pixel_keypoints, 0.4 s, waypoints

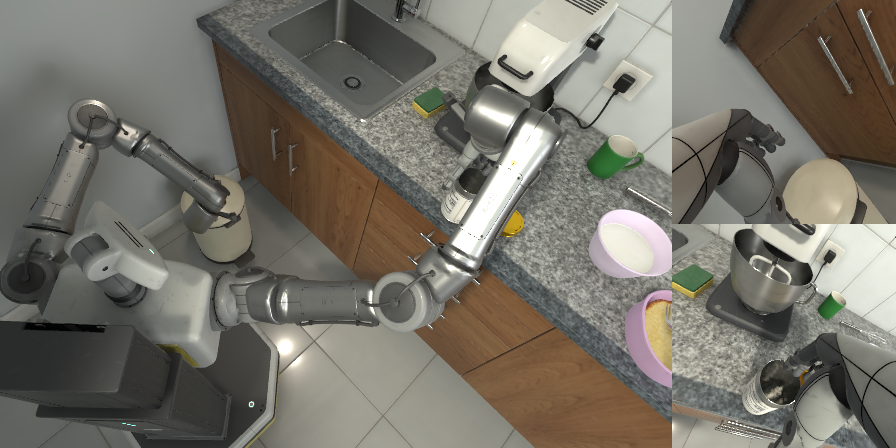R 273 -105 848, -26 54 80, 82 -31 48, 104, tips 9 -10 133, 25 112 135, 7 113 135, -11 113 131. L -392 -79 1320, -13 23 96, 9 97 -22, 104, tips 9 10 133, 25 -112 135, 6 -113 135, -11 -113 131. Camera 1744, 8 -50 -86

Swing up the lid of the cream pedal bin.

R674364504616430507658418501 L391495598396527596393477585
